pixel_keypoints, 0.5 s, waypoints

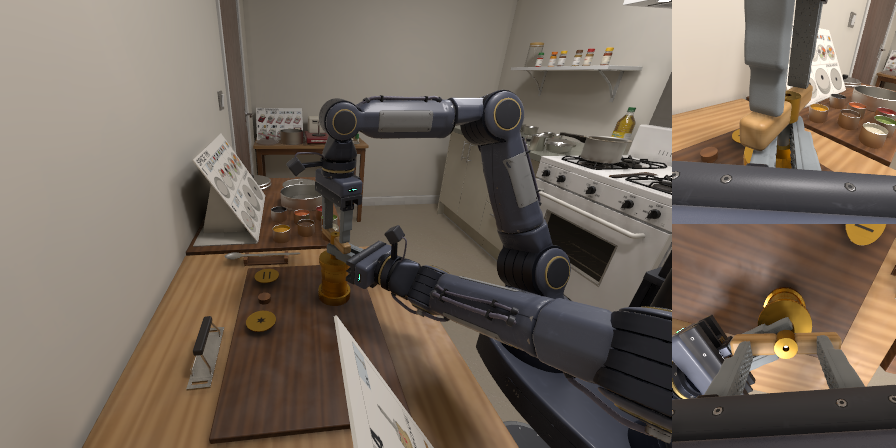R 0 12 668, -3 90 43, -49 -39 78, 62. L -1 51 688, -76 -29 58, 65 -31 69, 11. Base. Camera 1323, 2 -90 -43

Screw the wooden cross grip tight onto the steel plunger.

R500427504508520507491498501 L544564500508525519487543480 B500500500
